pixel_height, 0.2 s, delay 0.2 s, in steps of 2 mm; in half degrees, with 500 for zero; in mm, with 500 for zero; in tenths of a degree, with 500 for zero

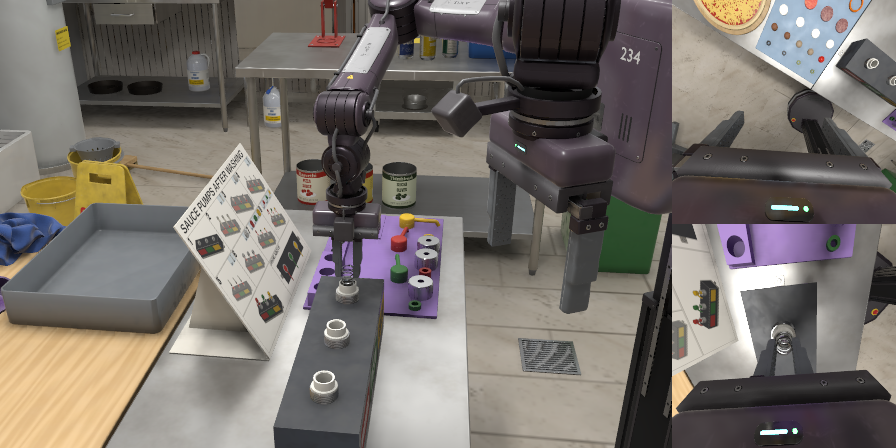R 9 631 1115, 0 100 0, 99 0 -16, 21. L 164 305 546, 0 100 0, -29 0 96, 110. Base. Camera 1601, -1 44 90, 100 2 0

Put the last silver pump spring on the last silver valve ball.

R347274479500500500512 L533261648 B500500500
